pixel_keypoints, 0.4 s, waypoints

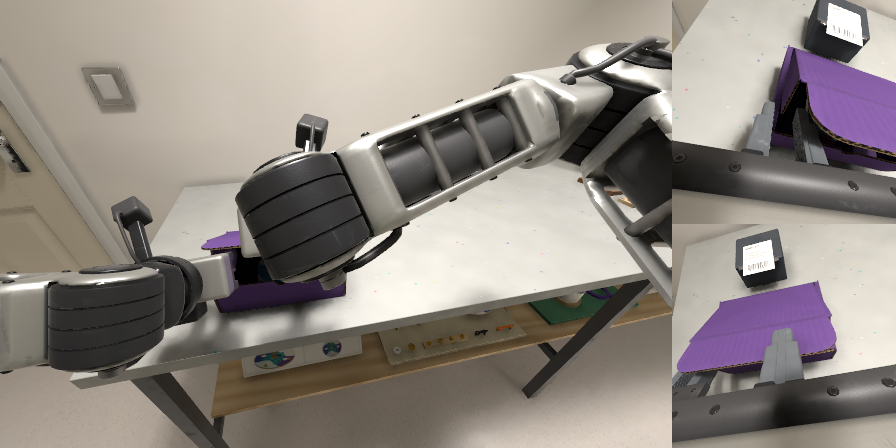R -51 7 355, -15 5 99, 98 -12 16, 0. L -193 69 391, -15 2 99, 97 -17 15, 22. Base. Head -11 36. Camera 388, 0 -81 -58

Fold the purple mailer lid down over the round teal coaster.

R465500500 L290548435363550456319564440 E500500
